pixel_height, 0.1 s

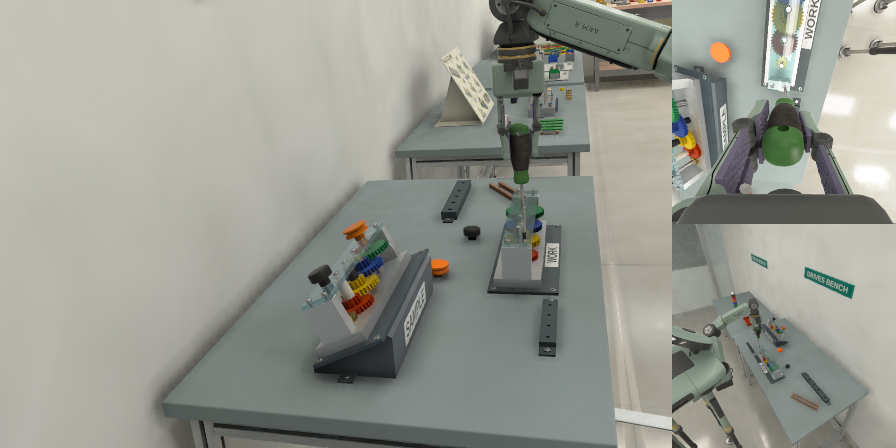R 290 297 1196, 0 100 -1, 98 0 -17, 33. Base. Camera 568, -4 32 95, 99 11 0

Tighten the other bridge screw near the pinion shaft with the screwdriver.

R519146269501544500468
